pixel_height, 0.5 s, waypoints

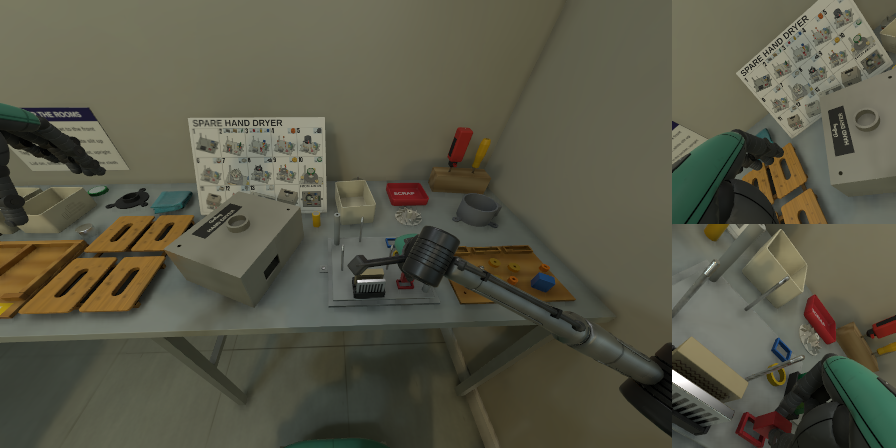R 164 415 307, 25 97 4, 3 -5 100, 2, tips 13 34 123, 16 57 126, 7 45 62, -10 43 56, -22 41 51. L -375 167 260, 0 100 0, 3 0 -100, 96, tips 15 12 123, 21 -106 124, 4 -106 125, -13 -107 122, -28 -104 102. Base. Camera 479, 0 66 75, 100 0 0

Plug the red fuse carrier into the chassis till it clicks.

R409252117501500500498t503517494i503483494m500500501r500500500l500500500 L058188311 B500500500
